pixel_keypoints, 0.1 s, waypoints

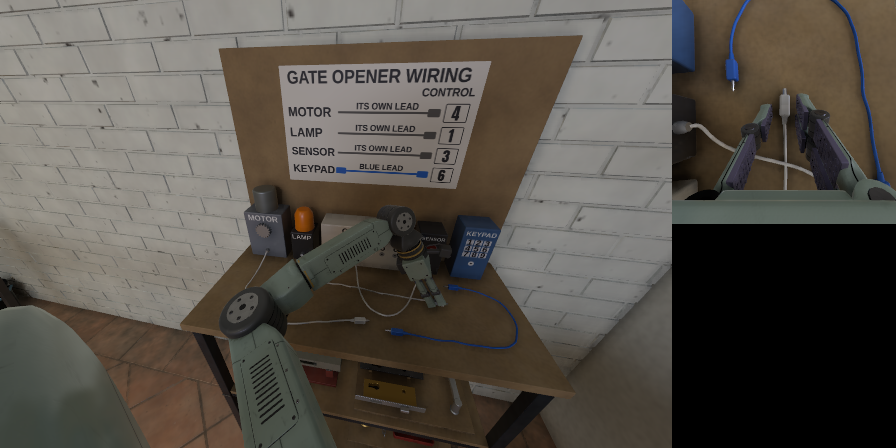R 262 189 599, 50 81 30, -27 48 -84, 28. Base. Head 36 29. Camera 490, 0 -87 -49

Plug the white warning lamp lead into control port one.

R579555501595596502597616502 B500500500 E499500
